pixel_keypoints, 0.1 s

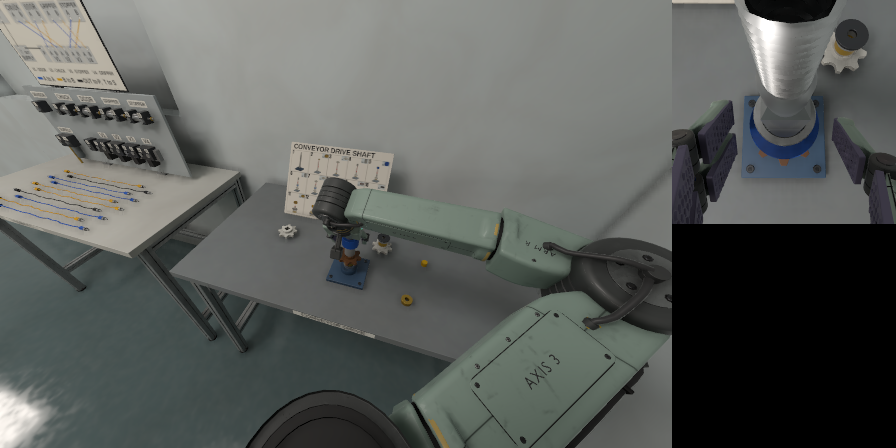R 39 37 634, 16 31 94, 95 19 -23, 71. Base. Camera 604, 0 -76 -65

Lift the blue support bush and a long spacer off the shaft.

R508500517503516509523523520 B500500500
